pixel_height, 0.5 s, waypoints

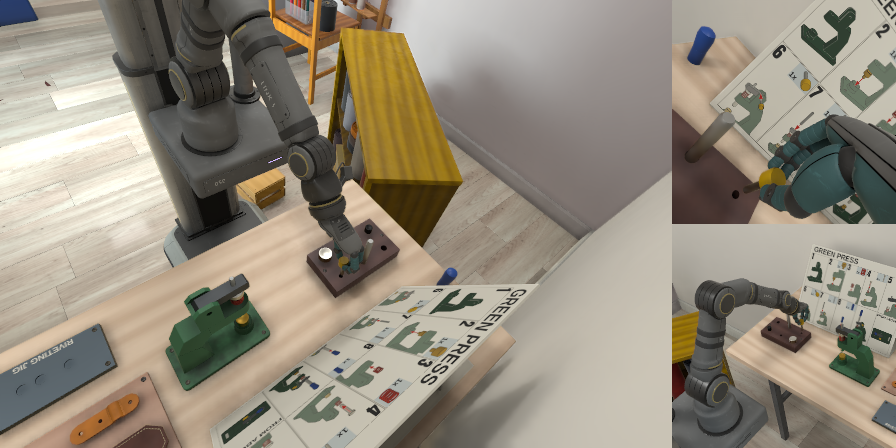R 86 572 340, 3 100 -2, 60 -3 -80, 13, tips 13 26 104, 20 51 105, 6 52 105. Base. Camera 672, 10 80 60, 99 -12 0

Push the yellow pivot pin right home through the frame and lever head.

R291260199475533438487t502518494i498492497m499490496 B500500500
